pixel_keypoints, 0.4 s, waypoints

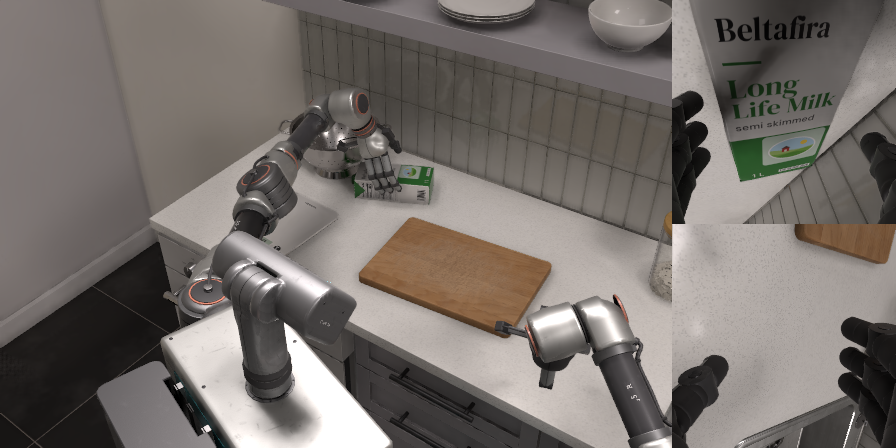R 384 224 1361, 25 26 93, 24 -95 20, 82, tips 0 -51 145, 23 48 147, 0 49 147, -23 49 147. L 144 -141 1936, 48 58 66, 19 -80 56, 113, tips 0 67 145, 23 -65 147, 0 -64 147, -23 -64 147. Base. Camera 1149, -5 -79 -61

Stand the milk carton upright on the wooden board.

R714673499708730499719641500t500500500i500500500m500500500r500500500 L535384510559401508552458511t500496500i500502500m500502500r500502500 B500500500
